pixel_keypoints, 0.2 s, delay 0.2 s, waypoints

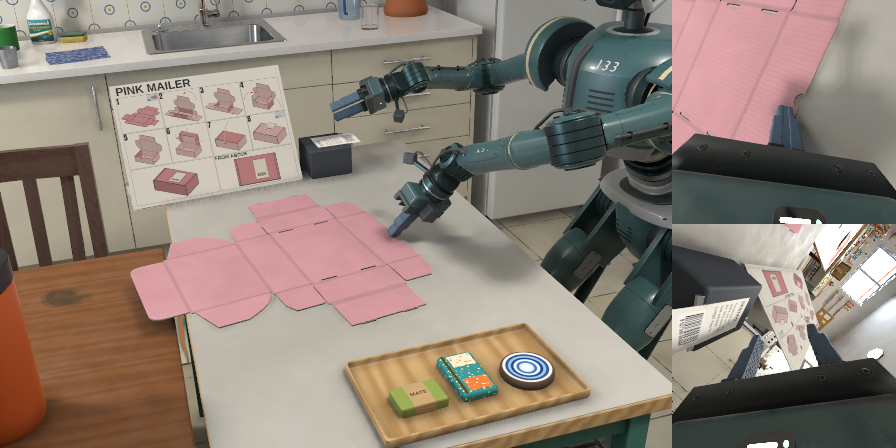R 3 -279 1838, -92 39 6, -14 -18 -97, 62. L 123 14 1560, -57 65 51, 72 9 68, 0. Base. Camera 1515, -4 -90 -43

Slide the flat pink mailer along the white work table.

R556307472520358481508340479 L628448503596506506590506506 B500500500
